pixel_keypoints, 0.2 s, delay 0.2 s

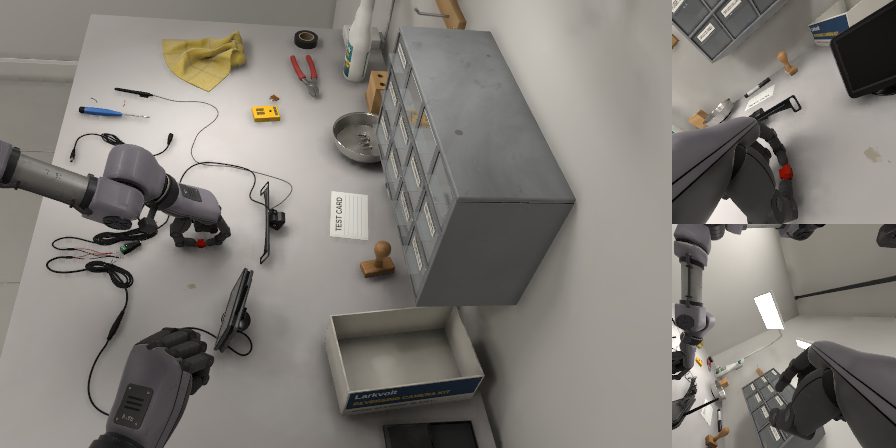R -162 152 751, 45 -13 88, 0 -99 -14, 10, tips 15 29 124, 22 64 126, 5 44 74, -11 40 66, -27 38 59. L -251 38 1212, -10 67 73, -94 18 -30, 9, tips 15 -29 108, 22 -61 110, 5 -45 63, -12 -43 56, -28 -40 51. Base. Camera 934, 14 -68 -72

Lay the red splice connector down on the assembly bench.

R283749500361716500360673500t500500500i500499499m500500499r500500500l500500500 L363463500355532499377526502t500507501i501493500m500501511r500503510l500502508 B500500500
